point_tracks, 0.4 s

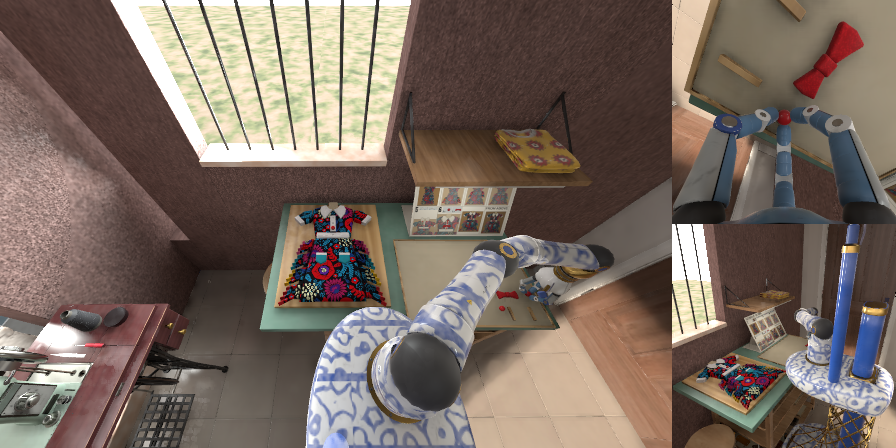R 709 251 817, -2 63 78, -10 -78 62, 15, tips 0 -16 146, 14 9 146, -12 7 145. Base. Head 0 52. Camera 828, 0 -62 -78
0: (555.2, 277.4, 0.723)
1: (532.5, 296.5, 0.806)
2: (526.4, 287.2, 0.828)
3: (0.000, -0.016, 0.146)
4: (0.014, 0.009, 0.146)
5: (-0.012, 0.007, 0.145)
base: (0.000, 0.000, 0.000)
head: (0.002, 0.900)

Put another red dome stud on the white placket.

0: (556.4, 276.8, 0.719)
1: (532.1, 294.0, 0.807)
2: (528.6, 288.7, 0.819)
3: (0.000, -0.014, 0.146)
4: (0.011, 0.006, 0.145)
head: (0.003, 0.900)
